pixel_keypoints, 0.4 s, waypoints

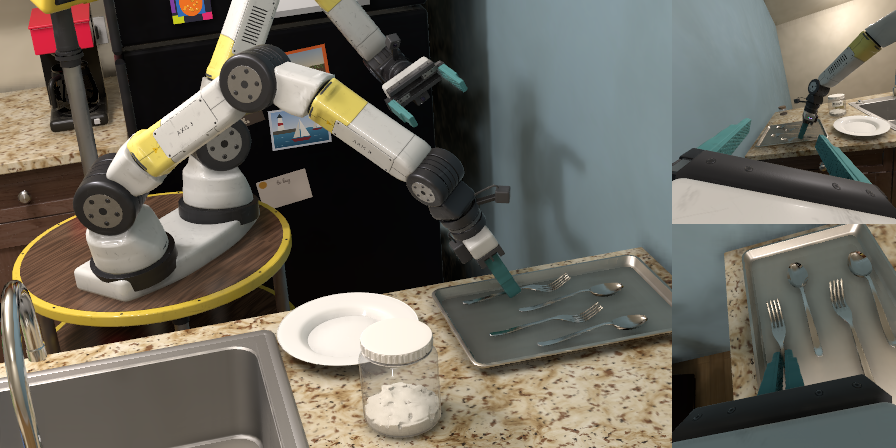R 306 110 1964, 54 72 44, 20 40 -90, 7. L 198 -241 2219, 35 43 -83, -81 58 -4, 110. Camera 976, -9 -90 -42

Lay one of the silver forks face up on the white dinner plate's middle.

R630490490661561489666568492 L574288500572345500625289500
